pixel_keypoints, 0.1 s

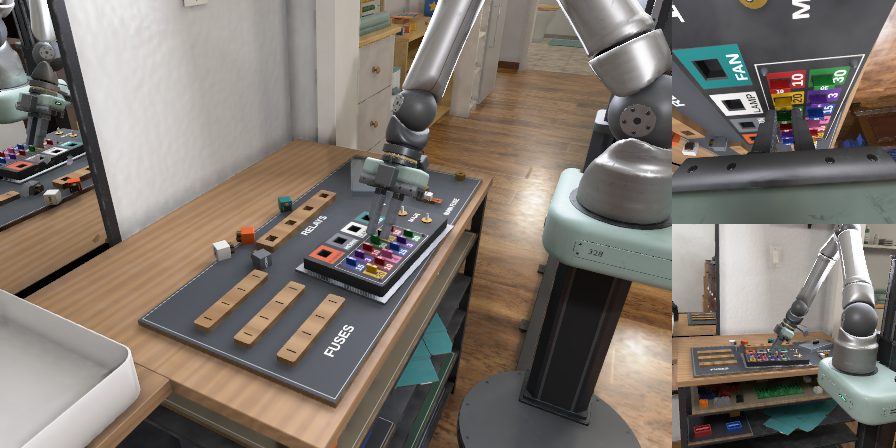R 77 11 917, -28 96 6, 84 28 -47, 17. Base. Camera 521, 0 -87 -49

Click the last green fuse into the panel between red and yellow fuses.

R559421505537514502546518510 B500500500
